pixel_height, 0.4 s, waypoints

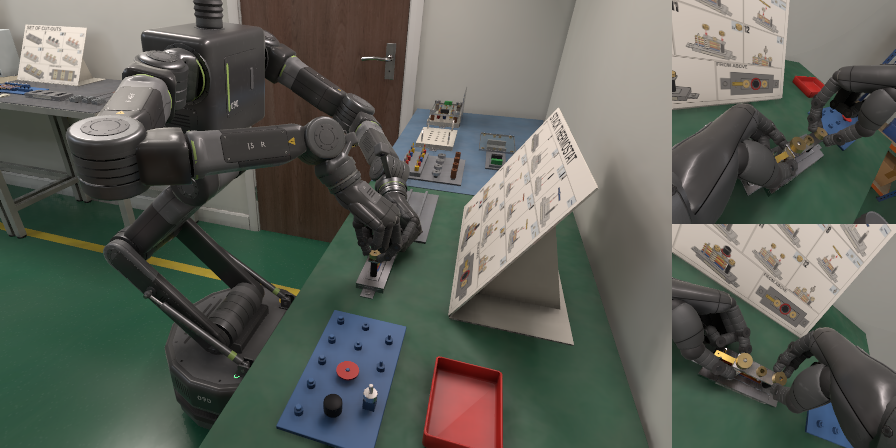R 75 424 643, 0 100 1, 92 1 -39, 13, tips 15 32 124, 23 60 125, 6 60 126, -9 40 63, -21 39 57. L 98 457 699, -55 47 -69, -78 0 62, 5, tips 15 -32 124, 15 -61 125, 7 -44 65, -10 -42 57, -21 -41 52. Base. Camera 491, 1 50 87, 100 -1 0

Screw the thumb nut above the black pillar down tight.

R375250067500597500487t500505499i499497499m499494498r500500496l500501497 L383248034500501501495t501492498i501506498m500500500r500500500l500500500 B499500500
